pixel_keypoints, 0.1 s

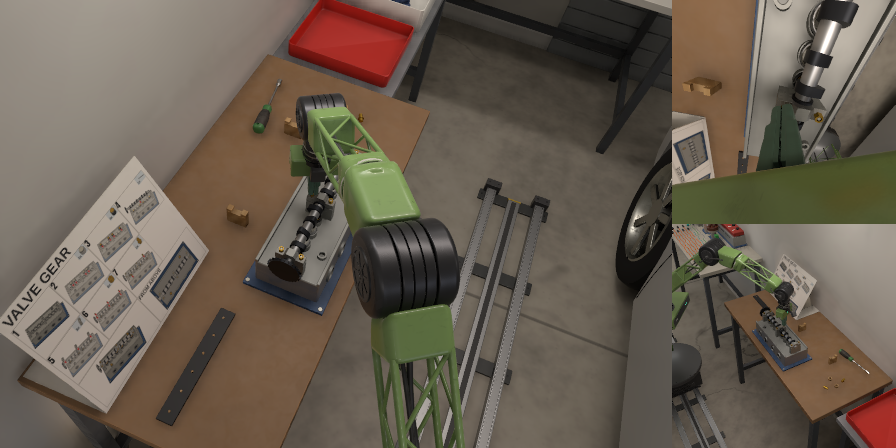R -54 -71 1352, -11 58 81, 99 -4 16, 0. Base. Camera 1205, 11 -58 -81

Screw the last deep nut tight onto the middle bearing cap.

R480401500471455499480450502 B500500500
